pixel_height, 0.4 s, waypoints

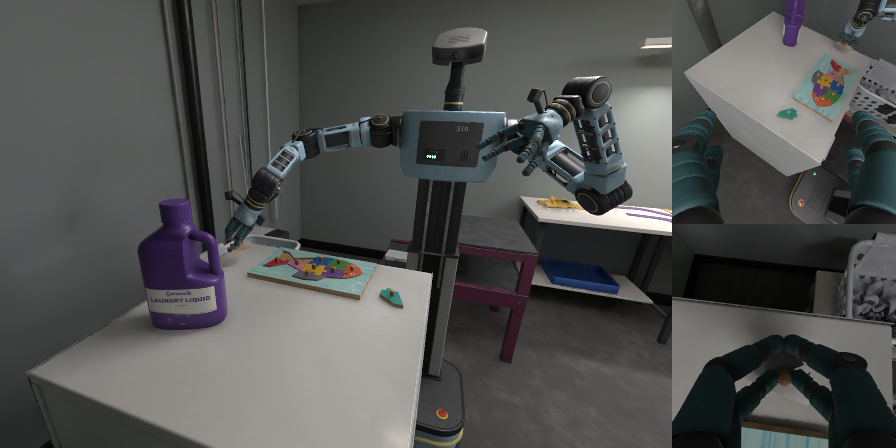R -314 375 932, -53 84 12, 20 -1 98, 0, tips 19 -7 130, 19 7 130, -19 13 131, -19 -12 131. L 384 82 729, -76 64 -12, -23 -10 97, 112, tips 19 66 131, 19 -66 131, -19 -66 131, -19 66 131. Base. Camera 464, 1 33 95, 100 -2 0

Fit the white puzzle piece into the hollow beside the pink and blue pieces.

R248237092503441502500t500502499i500497498m500494498r500506498 L503156382500500500500 B500500500
